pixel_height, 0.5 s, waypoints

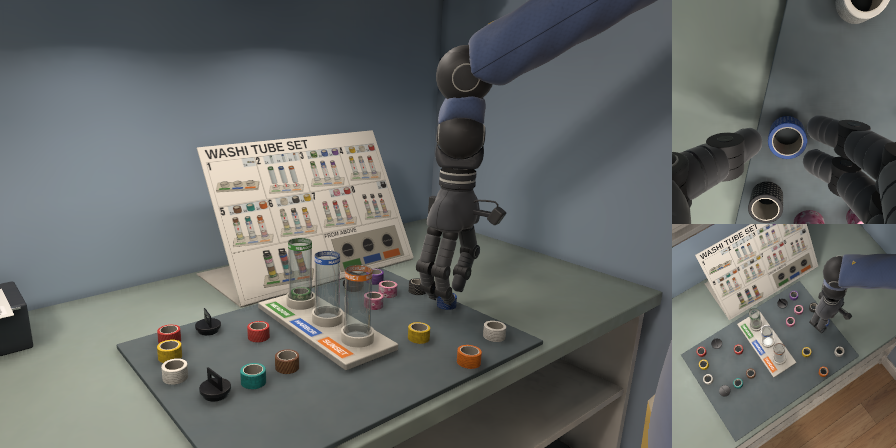R 203 396 929, 0 100 0, -67 0 -74, 34, tips 0 -29 176, 15 28 178, -15 27 178. Base. Camera 442, 0 29 96, 100 -1 0

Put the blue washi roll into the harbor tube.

R448291035500500500491t500501500i500495500m500495500 B500501500
